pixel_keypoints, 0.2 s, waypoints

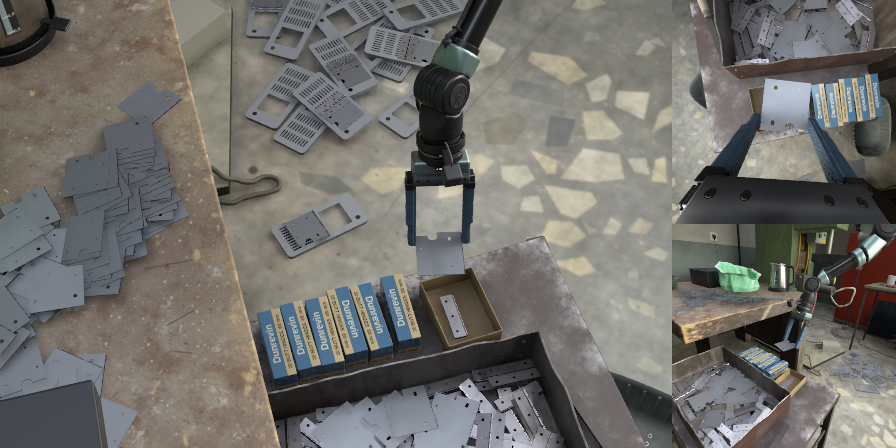R 154 17 1678, 3 84 55, -100 4 0, 69. Camera 2056, -2 -58 -81

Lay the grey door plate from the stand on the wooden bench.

R582410475605516476552513478
